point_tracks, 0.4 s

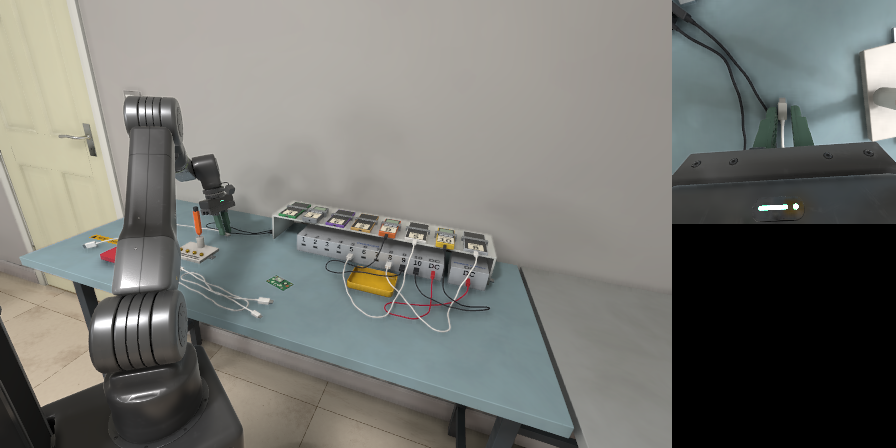R -387 23 1120, 17 94 28, -46 33 -82, 17. Base. Camera 505, 5 -92 -40
0: (214.6, 196.1, 1.086)
1: (227.9, 227.7, 1.135)
2: (220.1, 231.3, 1.105)
base: (0.000, 0.000, 0.000)

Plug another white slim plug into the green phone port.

0: (214.1, 197.4, 1.085)
1: (227.4, 228.9, 1.134)
2: (219.6, 232.5, 1.104)
